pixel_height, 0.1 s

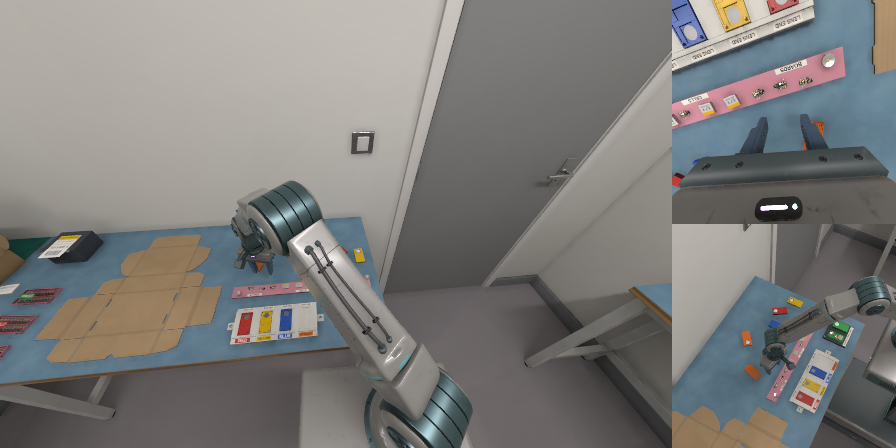R -264 674 481, 0 100 -1, -99 0 11, 46. Base. Camera 734, 0 68 73, 100 0 0

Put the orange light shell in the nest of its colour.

R258260054501508500500
